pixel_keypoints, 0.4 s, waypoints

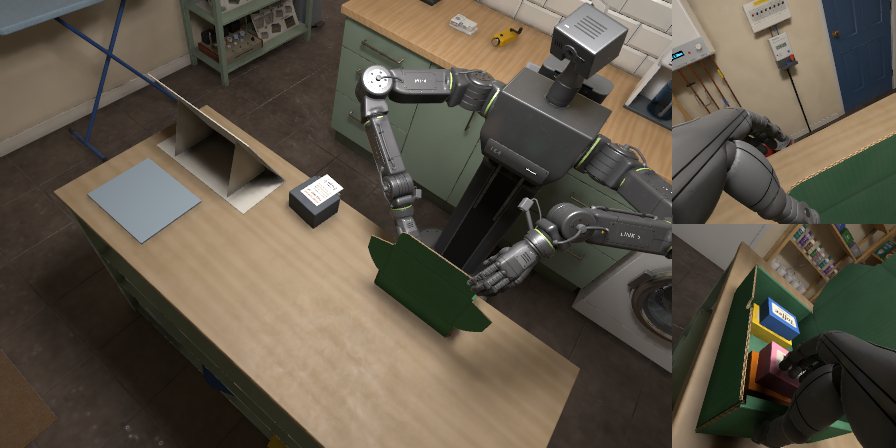R 208 80 1227, -10 71 69, 46 65 -60, 59, tips 13 4 105, 18 75 106, 3 75 106, -11 75 102, -23 77 91. L 310 106 904, -52 43 74, 59 -45 67, 74, tips 13 4 104, 18 -82 105, 3 -82 105, -10 -83 102, -23 -81 89. Base. Camera 1918, 12 -58 -81

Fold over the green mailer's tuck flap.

R578499504562528502576554508t500500500i501497500m500499501r500500500l500501500 L683544520644561512630589525t500491500i500509500m500509500r500507500l500509503 B500501500
